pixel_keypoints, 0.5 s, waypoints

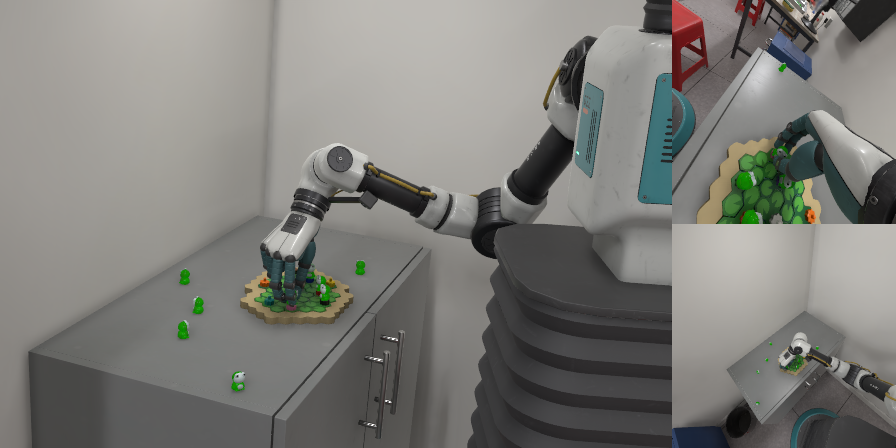R -75 120 1463, -8 95 30, -51 23 -83, 9, tips 15 35 124, 25 59 125, 6 58 124, -10 43 56, -22 42 51. Base. Camera 607, 7 -95 -31

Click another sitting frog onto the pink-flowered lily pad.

R460493497465586505447601490t500486499i499514499m500515500r500497503l500500503 B500500500
